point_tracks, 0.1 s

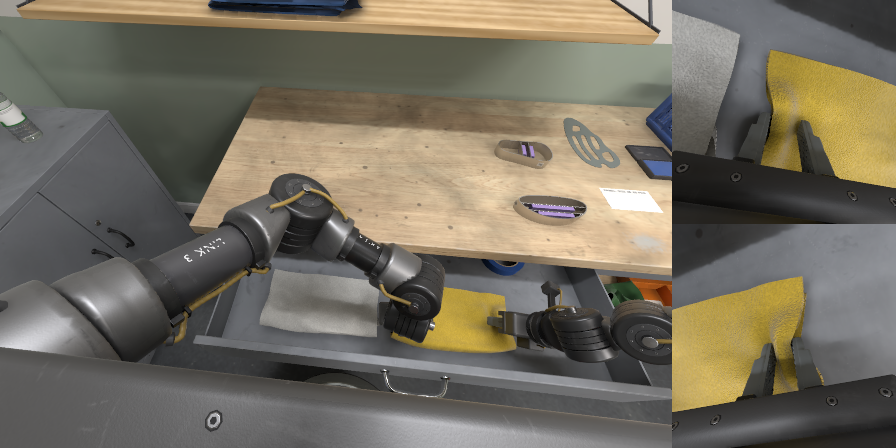R 399 242 672, -13 25 96, 98 19 8, 21. L 170 223 686, 20 28 94, 98 -2 -20, 33. Base. Head 6 54. Camera 713, 0 -58 -81
0: (538.3, 327.0, 0.556)
1: (489.3, 319.9, 0.670)
2: (504.9, 322.6, 0.673)
10: (404.4, 313.4, 0.573)
11: (413.3, 312.2, 0.681)
12: (391.7, 311.3, 0.691)
base: (0.000, 0.000, 0.000)
head: (0.100, 0.949)

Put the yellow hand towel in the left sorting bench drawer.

0: (541.4, 327.1, 0.555)
1: (485.4, 319.0, 0.667)
2: (513.7, 323.8, 0.673)
10: (402.3, 312.9, 0.572)
11: (416.3, 312.0, 0.678)
12: (385.3, 310.7, 0.693)
